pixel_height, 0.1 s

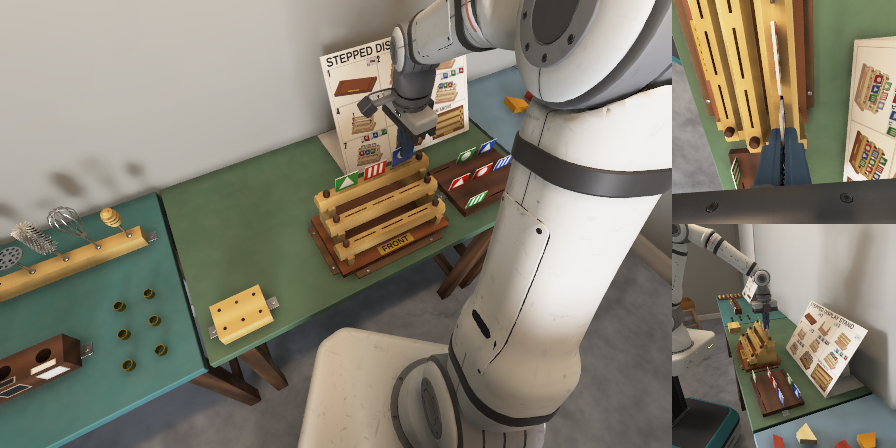R 144 488 513, 8 100 5, -46 0 89, 1. Camera 673, 0 83 55, 100 0 0

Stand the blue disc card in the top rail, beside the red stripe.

R403149183500500500499
